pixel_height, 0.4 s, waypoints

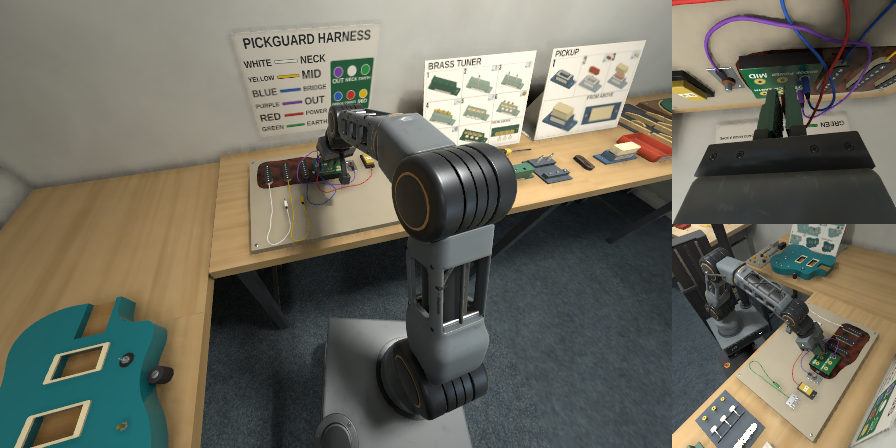R -14 429 576, -20 88 43, -91 -1 -41, 8. Base. Camera 493, 0 79 61, 100 0 0

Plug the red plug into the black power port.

R331162055500500500492 B500500500
